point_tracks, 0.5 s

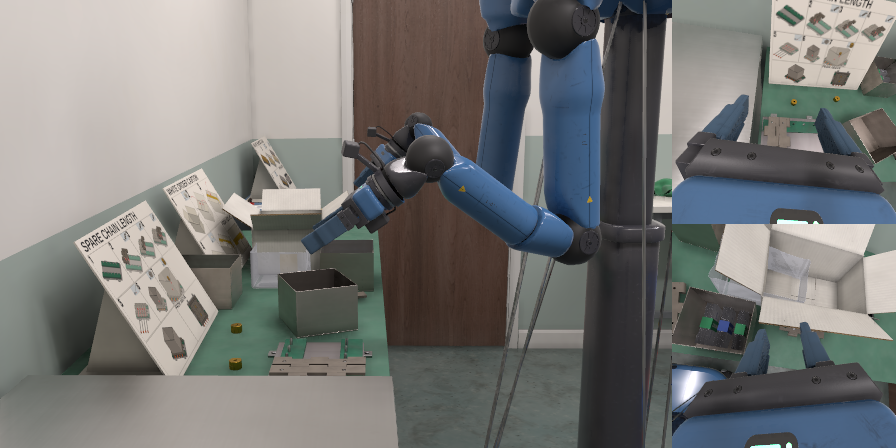R 73 -101 1932, -66 72 22, -25 -48 84, 44. L -31 20 1165, -80 55 23, 15 -20 97, 94. Base. Camera 512, -1 -98 -19
0: (391.2, 154.0, 1.906)
1: (364.8, 191.5, 1.905)
2: (358.3, 181.2, 1.959)
10: (375.6, 194.5, 1.137)
11: (322.2, 228.2, 1.220)
12: (310.4, 243.0, 1.109)
base: (0.000, 0.000, 0.000)

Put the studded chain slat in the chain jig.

0: (399.2, 182.1, 2.010)
1: (368.4, 212.6, 2.002)
2: (366.1, 205.4, 2.062)
10: (375.6, 194.6, 1.137)
11: (322.1, 228.3, 1.220)
12: (310.4, 243.0, 1.109)
